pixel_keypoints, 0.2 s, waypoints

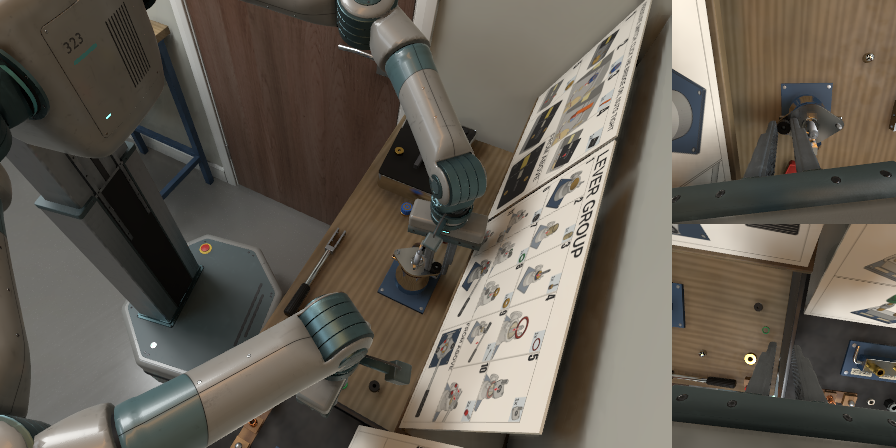R -2 266 710, 0 56 83, -48 73 -49, 24. L 206 83 891, 6 59 81, -93 -26 26, 21. Base. Camera 903, 0 -56 -83

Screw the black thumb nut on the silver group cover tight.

R498711500 L607510500595552503605568495 B500500500
